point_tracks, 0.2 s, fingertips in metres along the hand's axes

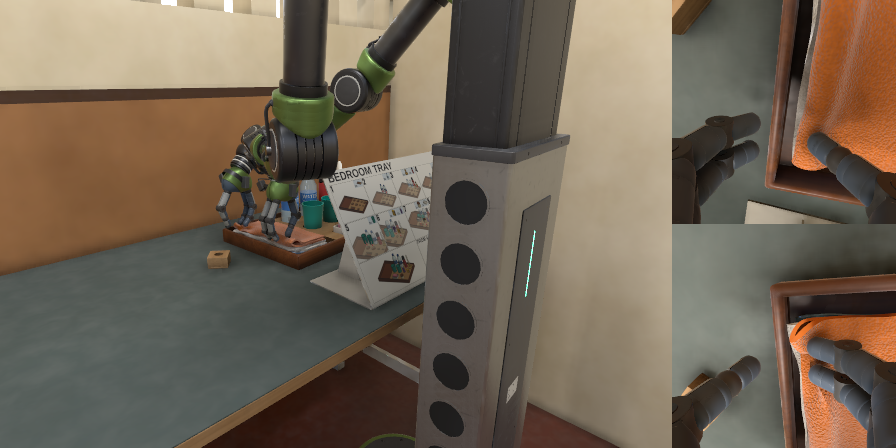R -283 -7 1242, -8 97 22, 64 -12 76, 35, tips 0 -26 146, 12 25 147, -12 26 147. L -142 24 1129, -8 97 22, 64 -12 76, 35, tips 0 26 145, 12 -26 146, -12 -26 147. Base. Camera 448, 0 -95 -31
0: (236.1, 178.2, 1.216)
1: (227.0, 221.5, 1.221)
2: (242.7, 219.3, 1.262)
3 thumb: (0.000, -0.026, 0.146)
4 index: (0.012, 0.025, 0.147)
5 middle: (-0.012, 0.026, 0.147)
10: (282.0, 186.0, 1.102)
11: (287.4, 230.7, 1.149)
12: (271.8, 233.7, 1.108)
13 thumb: (0.000, 0.026, 0.145)
14 index: (0.012, -0.026, 0.146)
15 middle: (-0.012, -0.026, 0.147)
base: (0.000, 0.000, 0.000)

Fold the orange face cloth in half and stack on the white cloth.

0: (237.3, 180.2, 1.221)
1: (226.7, 223.1, 1.221)
2: (242.3, 221.7, 1.263)
4 index: (0.012, 0.026, 0.147)
10: (283.2, 189.4, 1.108)
11: (287.1, 234.5, 1.151)
12: (271.6, 236.6, 1.109)
15 middle: (-0.012, -0.026, 0.146)
